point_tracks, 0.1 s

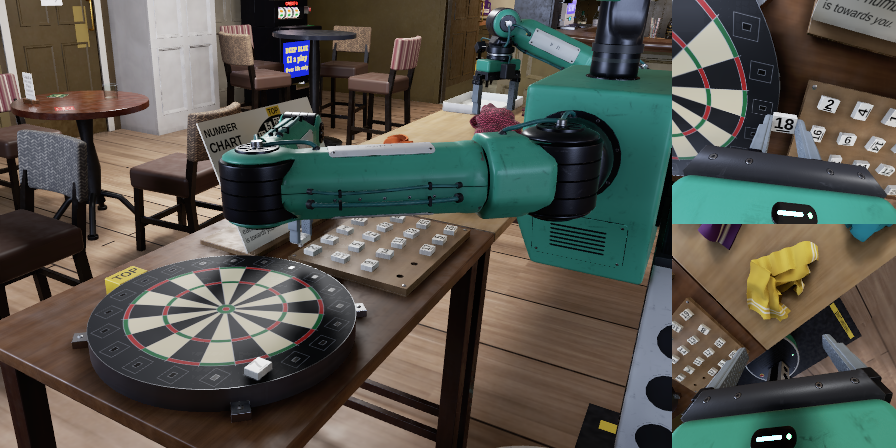R 410 -303 1576, -2 93 36, 86 -17 48, 110. L -70 19 1222, -2 93 36, 49 -31 82, 33. Base. Camera 545, 2 -93 -37
0: (498.1, 58.5, 1.533)
1: (474.1, 108.1, 1.545)
2: (511.1, 104.2, 1.607)
10: (299.7, 175.3, 1.179)
11: (307.0, 228.3, 1.244)
12: (292.9, 236.8, 1.201)
base: (0.000, 0.000, 0.000)

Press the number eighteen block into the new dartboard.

0: (498.1, 58.5, 1.533)
1: (474.0, 108.2, 1.545)
2: (511.1, 104.2, 1.607)
10: (272.2, 176.2, 1.172)
11: (275.9, 232.1, 1.223)
12: (270.1, 235.3, 1.207)
